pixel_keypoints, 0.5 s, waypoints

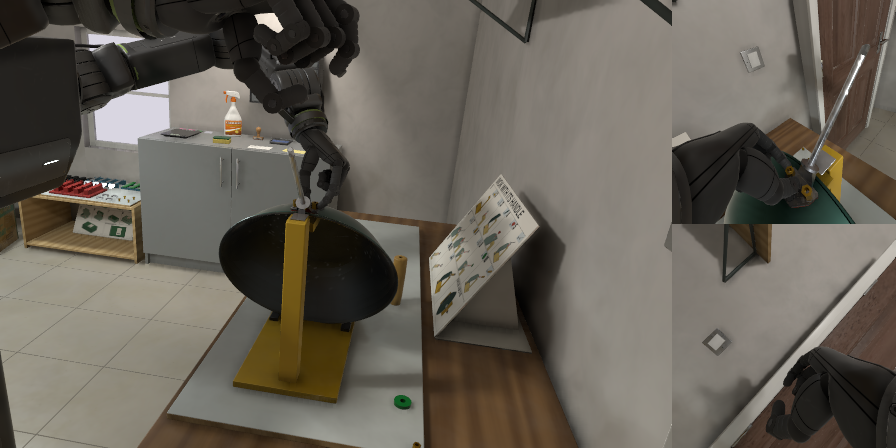R -8 -92 346, 57 80 18, 81 -51 -30, 11, tips 14 23 91, 14 56 92, 5 36 62, -8 34 55, -17 33 50. L -32 -35 776, -26 96 -5, -90 -22 38, 5, tips 14 -26 104, 13 -51 105, 6 -36 56, -9 -35 50, -18 -35 45. Base. Camera 538, 8 -94 -33

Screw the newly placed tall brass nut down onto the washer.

R384104499469323501509279497t500500500i501499500m500500500r500500500l500500499 L476352504472465489484465509t500500500i500502500m500500500r500500501l500500500 B500500500
